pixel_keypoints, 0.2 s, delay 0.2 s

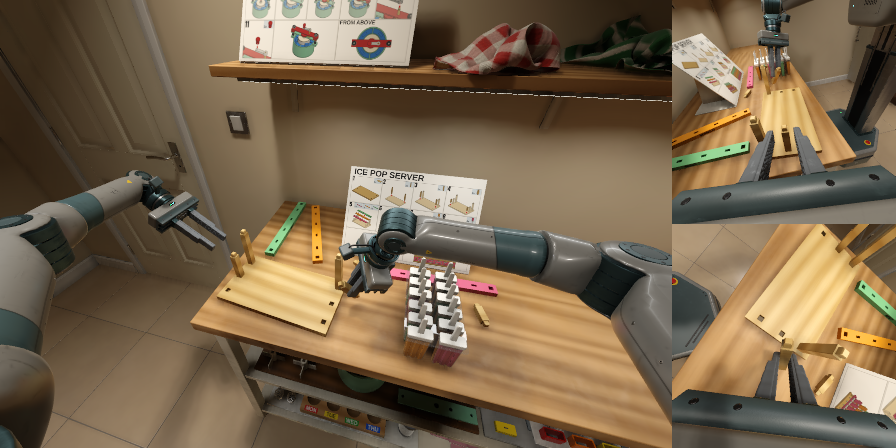R 42 170 676, -29 61 74, -10 -79 61, 17. L -346 49 741, 80 60 8, -35 56 -75, 36. Base. Head 14 37. Camera 1490, 0 -80 -60

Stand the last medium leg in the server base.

R533567508500595493502586482 L345486500 B500500500 E500501
